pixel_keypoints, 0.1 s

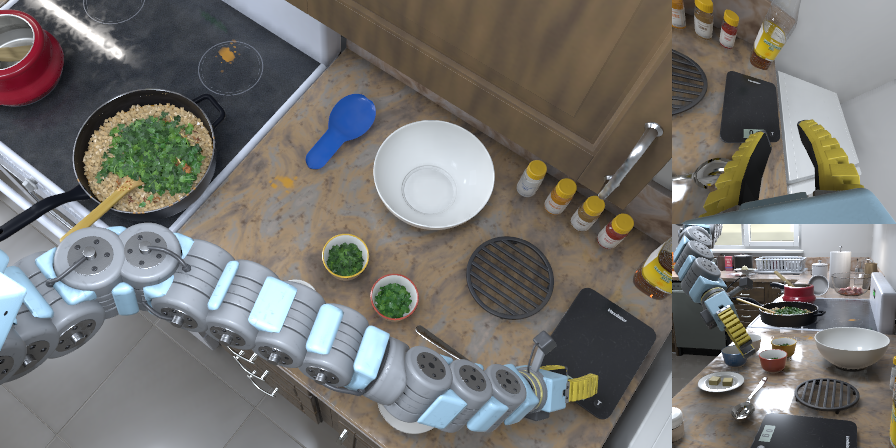R 403 260 1154, 78 1 63, 62 7 -78, 39. Base. Camera 1375, -1 -38 -92

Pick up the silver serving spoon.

R689740517724716507750729508 B500500500
